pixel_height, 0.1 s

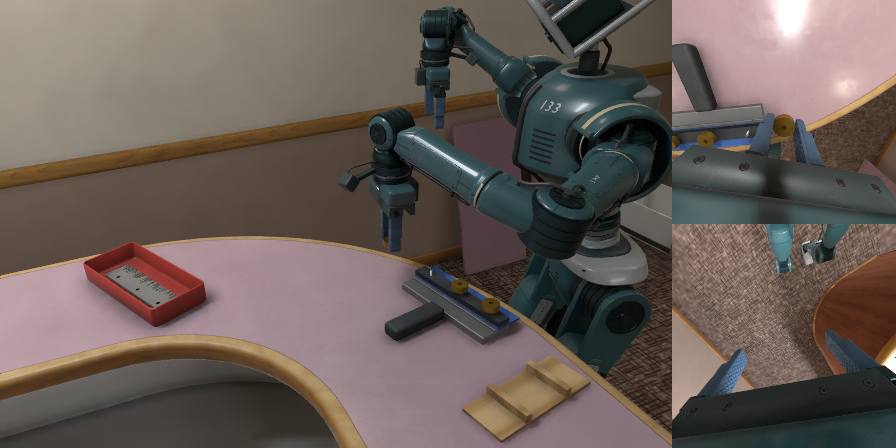R 214 413 1365, 0 100 0, 5 0 -100, 110. L 76 509 930, -1 100 0, -25 -1 97, 28. Base. Camera 590, -2 45 89, 100 5 0

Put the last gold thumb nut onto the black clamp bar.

R433115177 L400240082501450500495
